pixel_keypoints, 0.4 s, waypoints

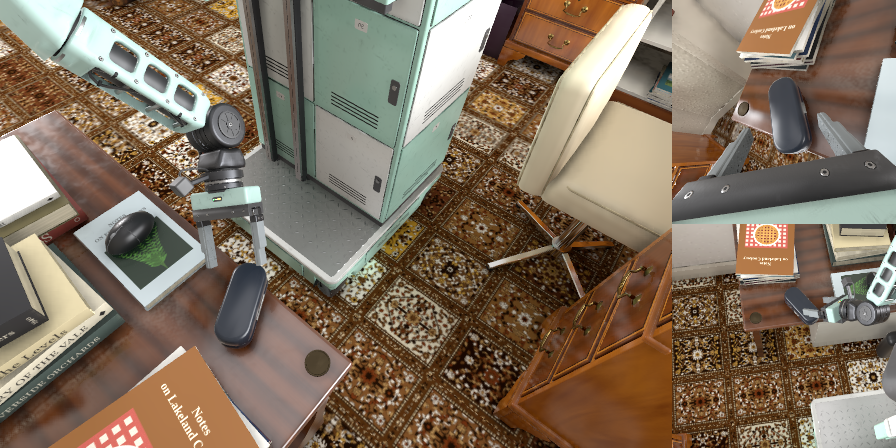R -174 61 672, 12 99 10, -94 8 34, 90. Camera 674, 3 -58 -81

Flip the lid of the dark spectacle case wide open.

R393507507
